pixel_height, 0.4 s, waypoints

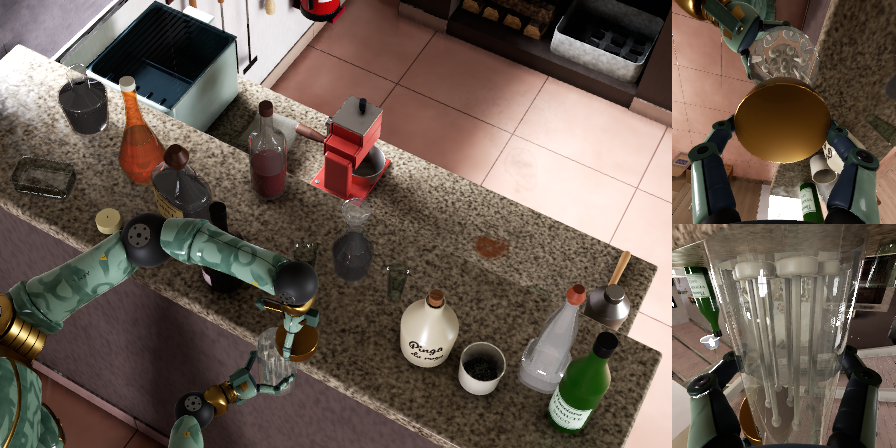R -49 1522 777, 83 4 55, -55 2 83, 59, tips 0 -32 96, 0 37 96. L -21 1408 768, -1 100 0, 34 0 94, 64, tips 0 37 97, 0 -38 97. Camera 1630, 3 81 58, 100 -3 0

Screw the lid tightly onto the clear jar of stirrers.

R280363109500500500485t500540485i500441460 L288336217500502500485t500456483i500559462
